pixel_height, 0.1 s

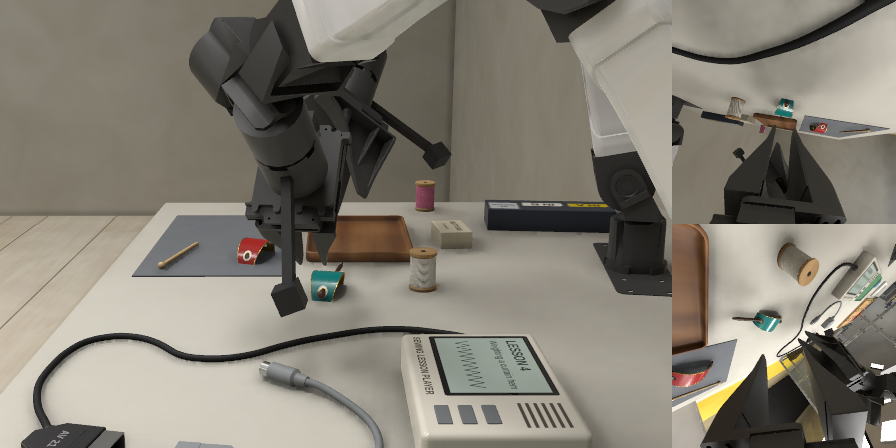R 15 202 895, -27 63 -73, 59 -49 -64, 48. L -24 233 771, 18 64 75, -98 3 21, 22. Camera 297, 0 25 97, 100 0 0

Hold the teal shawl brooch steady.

R343205084509478517500 L310254063
